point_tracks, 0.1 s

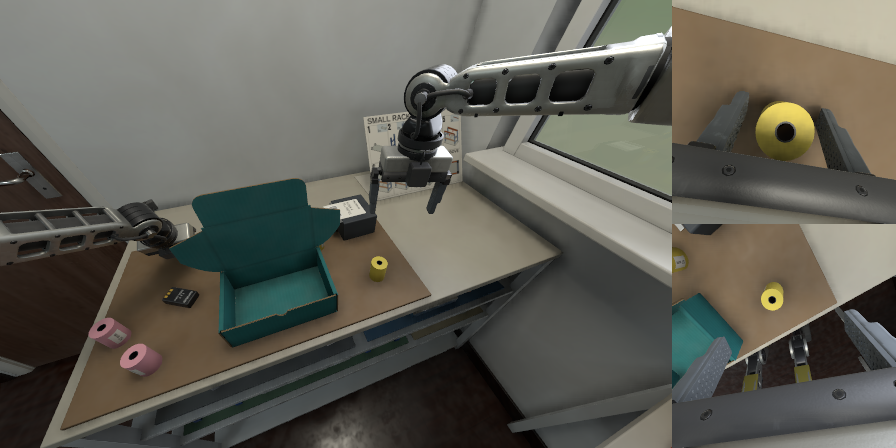R 136 -36 462, 0 73 68, 100 0 0, 110. L -428 74 642, -15 38 91, 94 -23 25, 66. Base. Head 0 43. Camera 527, 0 -73 -68
0: (415.3, 150.4, 0.380)
1: (369.5, 205.7, 0.462)
2: (432.5, 205.7, 0.462)
10: (162.3, 235.1, 0.532)
11: (202.0, 245.0, 0.652)
12: (168.8, 252.8, 0.631)
base: (0.000, 0.000, 0.000)
head: (0.001, 0.752)

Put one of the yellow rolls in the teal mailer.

0: (415.3, 150.3, 0.380)
1: (369.5, 205.7, 0.462)
2: (432.6, 205.8, 0.462)
10: (162.0, 235.0, 0.531)
11: (198.9, 245.5, 0.649)
12: (171.9, 251.9, 0.632)
